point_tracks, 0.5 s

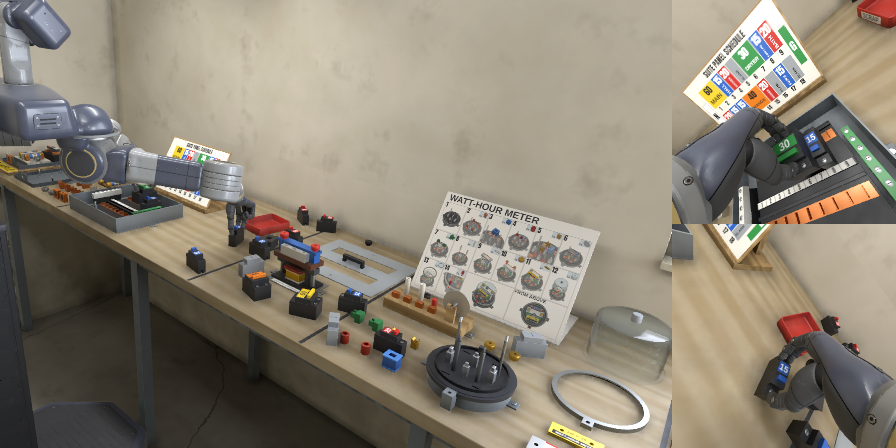R -325 11 1641, -9 93 35, 22 -32 92, 54, tips 15 10 125, 24 78 125, 6 80 125, -10 40 66, -22 39 60. L -693 -134 1816, -9 93 35, -62 23 -76, 39, tips 15 -19 124, 23 -73 125, 6 -73 125, -10 -43 56, -22 -42 51. Base. Camera 658, 9 -94 -34
0: (236.1, 191.4, 1.600)
1: (230.8, 230.3, 1.607)
2: (239.9, 222.9, 1.675)
3: (0.015, 0.010, 0.125)
4: (0.024, 0.078, 0.125)
5: (0.006, 0.080, 0.125)
6: (-0.010, 0.040, 0.066)
7: (-0.022, 0.039, 0.060)
10: (142.0, 153.5, 1.774)
11: (136.0, 187.4, 1.794)
12: (150.7, 184.6, 1.838)
13: (0.015, -0.019, 0.124)
14: (0.023, -0.073, 0.125)
15: (0.006, -0.073, 0.125)
16: (-0.010, -0.043, 0.056)
17: (-0.022, -0.042, 0.051)
base: (0.000, 0.000, 0.000)

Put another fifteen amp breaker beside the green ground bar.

0: (236.1, 191.3, 1.599)
1: (232.0, 229.3, 1.614)
2: (239.0, 223.5, 1.667)
3: (0.015, 0.019, 0.125)
4: (0.024, 0.069, 0.125)
5: (0.006, 0.070, 0.125)
6: (-0.010, 0.041, 0.065)
7: (-0.021, 0.040, 0.059)
10: (142.3, 158.8, 1.780)
11: (138.3, 192.2, 1.806)
12: (149.1, 190.0, 1.839)
13: (0.017, -0.040, 0.120)
14: (0.022, -0.063, 0.123)
15: (0.006, -0.064, 0.123)
17: (-0.021, -0.041, 0.051)
